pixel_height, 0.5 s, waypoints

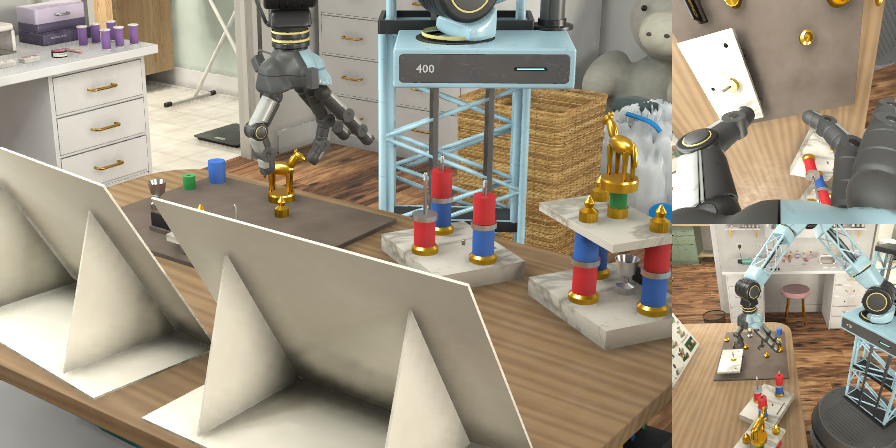R -75 508 1748, 1 100 0, 81 -1 59, 65, tips 0 -53 176, 30 121 160, 0 36 178, -30 125 157. Camera 659, -1 34 94, 100 2 0

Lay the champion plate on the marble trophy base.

R222168123500483501465t500521500i500504496m500485500r500501500
